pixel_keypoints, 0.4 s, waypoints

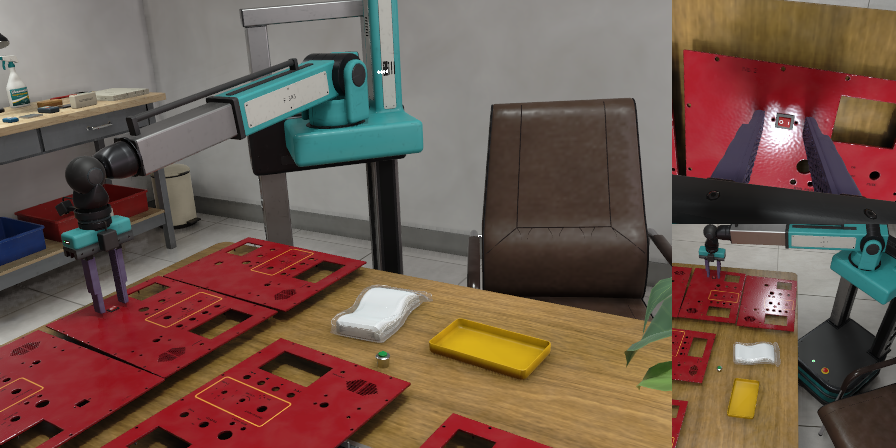R -460 159 1400, 8 94 32, 62 -30 73, 44. Camera 612, -8 -94 -32

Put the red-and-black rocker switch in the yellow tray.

R266538502271623513282616492
